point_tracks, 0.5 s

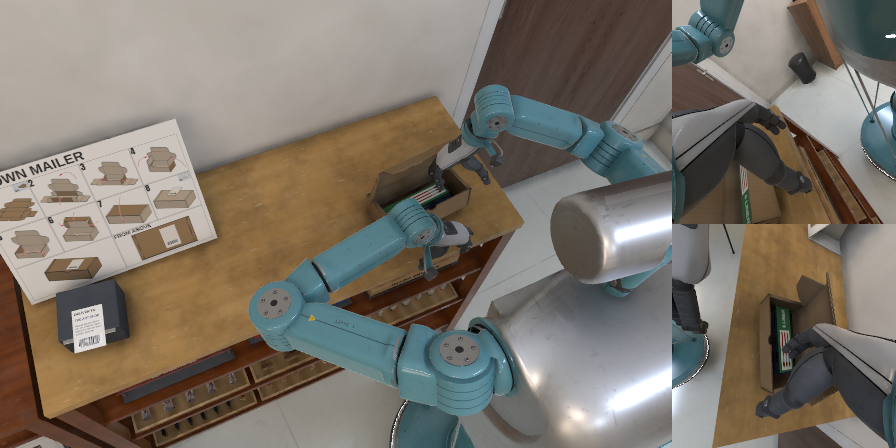R 281 -93 1236, 40 54 74, -89 6 45, 86, tips 15 -3 124, 21 97 125, 4 98 125. L 227 68 1183, -4 50 87, -89 38 -26, 85, tips 15 3 124, 21 -97 125, 4 -97 125. Base. Camera 1964, 3 -50 -87
0: (448.0, 146.1, 1.147)
1: (486.0, 178.8, 1.212)
2: (438.6, 183.1, 1.259)
3: (0.015, -0.003, 0.124)
4: (0.021, 0.097, 0.125)
5: (0.004, 0.098, 0.125)
10: (454.6, 227.3, 1.079)
11: (420.9, 265.1, 1.169)
12: (462.6, 245.6, 1.196)
13: (0.015, 0.003, 0.124)
14: (0.021, -0.097, 0.125)
15: (0.004, -0.097, 0.125)
base: (0.000, 0.000, 0.000)

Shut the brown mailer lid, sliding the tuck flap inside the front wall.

0: (417.4, 146.5, 1.202)
1: (455.9, 179.2, 1.263)
2: (411.9, 182.0, 1.314)
5: (0.004, 0.097, 0.126)
10: (454.5, 227.3, 1.079)
11: (420.9, 265.0, 1.169)
12: (462.5, 245.6, 1.196)
14: (0.021, -0.096, 0.125)
15: (0.004, -0.096, 0.125)
